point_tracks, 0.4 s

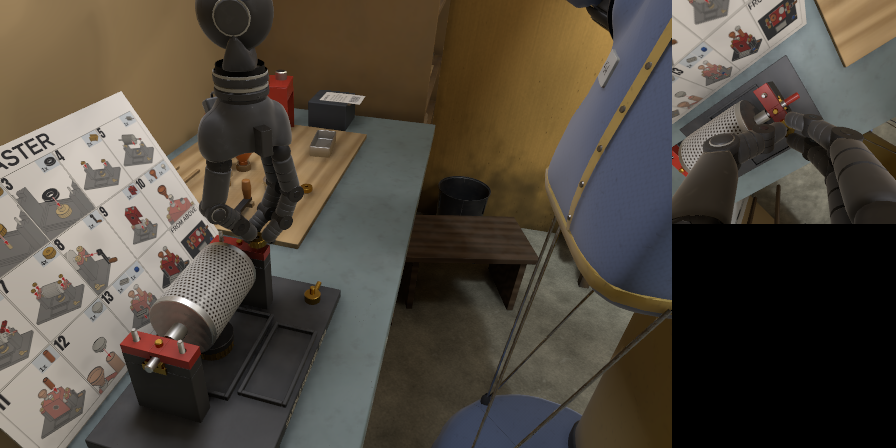R -109 5 613, -3 83 55, 79 -32 52, 0, tips 0 -8 173, 15 10 177, -15 15 177. Camera 1293, 3 -84 -55
0: (245.4, 142.0, 0.547)
1: (245.8, 229.0, 0.608)
2: (259.2, 224.1, 0.618)
3: (0.000, -0.008, 0.173)
4: (0.015, 0.010, 0.177)
5: (-0.015, 0.015, 0.177)

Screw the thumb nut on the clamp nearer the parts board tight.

0: (246.2, 144.9, 0.547)
1: (246.0, 228.6, 0.614)
2: (260.8, 230.1, 0.612)
3: (0.000, 0.013, 0.161)
4: (0.015, -0.010, 0.167)
5: (-0.015, -0.007, 0.167)
